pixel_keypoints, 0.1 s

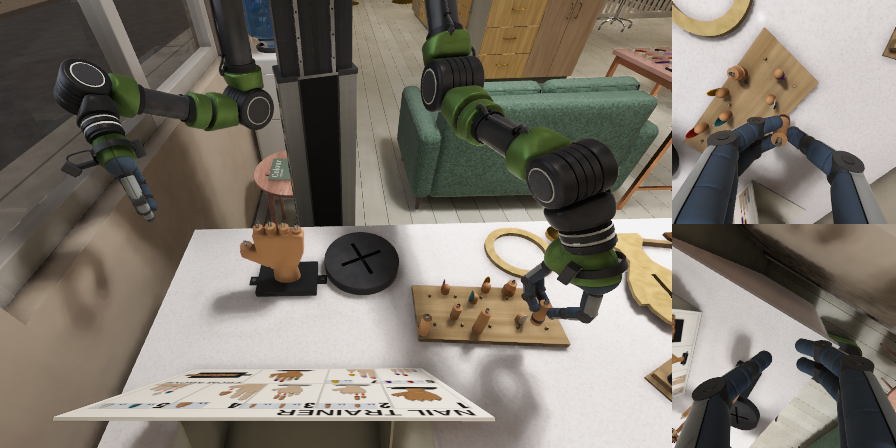R -378 -29 641, 15 82 55, -55 -40 74, 25, tips 0 -22 146, 12 21 147, -12 21 147. L 348 137 528, 4 72 70, 55 57 -61, 5, tips 0 10 144, 12 -10 146, -12 -13 147. Camera 584, -3 -72 -69

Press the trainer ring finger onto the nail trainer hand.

R280393500312484496310470503t500500500i500500500m500500500 L711524455684605467674592463t500478488i500517491m500520490
